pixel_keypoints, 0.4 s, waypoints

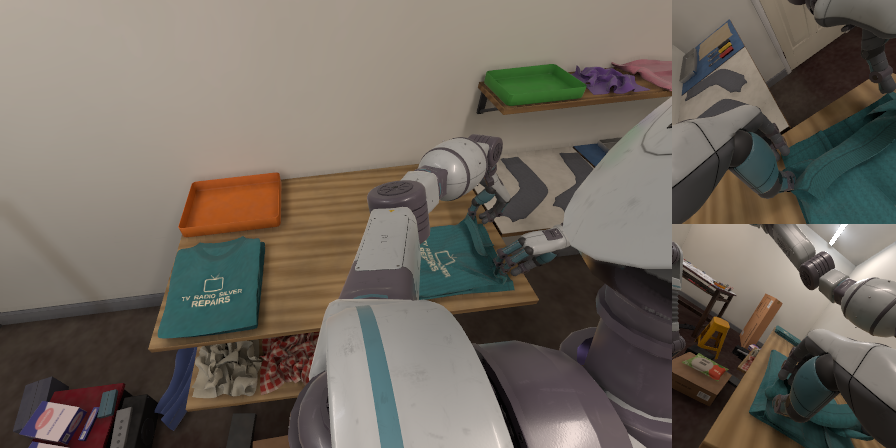R 493 128 978, -42 67 62, -90 -23 -36, 28, tips 22 34 153, 30 82 154, 6 82 154. L 470 -25 1138, -26 70 66, -96 -13 -25, 29, tips 22 -33 153, 30 -82 155, 6 -83 154. Base. Camera 1660, -6 -71 -71

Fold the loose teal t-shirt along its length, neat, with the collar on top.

R716508451697555458678545478t500500501i500500500m500500500 L656426458632471466649471464t500500500i500499500m500500500 B500500500
